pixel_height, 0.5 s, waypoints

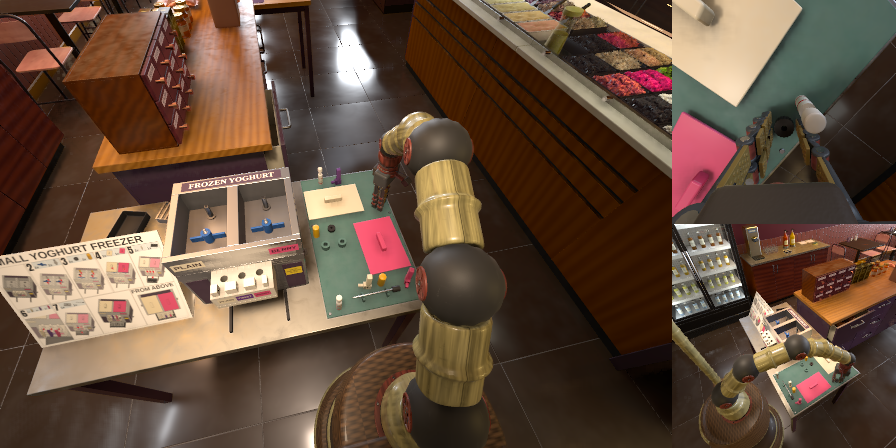R 175 863 719, 0 100 0, 62 0 79, 34. Base. Camera 888, 0 82 58, 100 0 0

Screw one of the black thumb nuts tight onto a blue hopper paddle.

R380201025500500500466 B499500499
